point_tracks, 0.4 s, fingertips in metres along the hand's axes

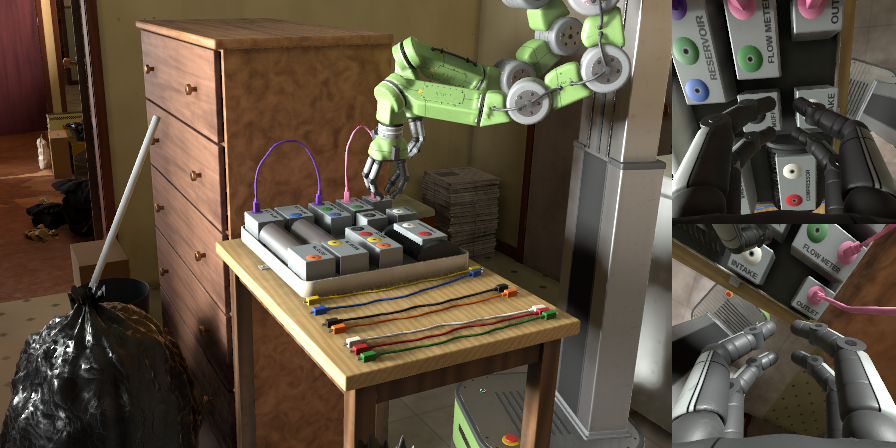R 175 -188 1955, -5 97 23, -84 -16 51, 14, tips 18 -15 147, 18 15 146, -18 15 147, -18 -15 147. L 120 -81 1850, -6 89 45, 94 -10 33, 16, tips 18 16 146, 18 -16 147, -18 -16 147, -18 16 147. Base. Camera 636, 0 -95 -31
0: (404.8, 105.9, 1.928)
1: (407.3, 152.6, 1.946)
2: (395.9, 151.1, 1.964)
3 thumb: (0.018, -0.015, 0.147)
4 index: (0.018, 0.015, 0.146)
5 middle: (-0.018, 0.015, 0.147)
6 ring: (-0.018, -0.015, 0.147)
10: (387.8, 145.3, 1.796)
11: (389.8, 189.9, 1.856)
12: (376.5, 191.1, 1.844)
13 thumb: (0.018, 0.016, 0.146)
14 index: (0.018, -0.016, 0.147)
15 middle: (-0.018, -0.016, 0.147)
16 ring: (-0.018, 0.016, 0.147)
base: (0.000, 0.000, 0.000)

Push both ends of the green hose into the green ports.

0: (404.6, 106.2, 1.925)
1: (407.0, 152.8, 1.944)
2: (395.6, 151.3, 1.962)
3 thumb: (0.019, -0.015, 0.147)
4 index: (0.018, 0.015, 0.147)
10: (387.5, 145.8, 1.794)
11: (389.5, 190.3, 1.854)
12: (376.3, 191.5, 1.842)
14 index: (0.018, -0.016, 0.146)
16 ring: (-0.018, 0.016, 0.146)
base: (0.016, 0.031, 0.129)
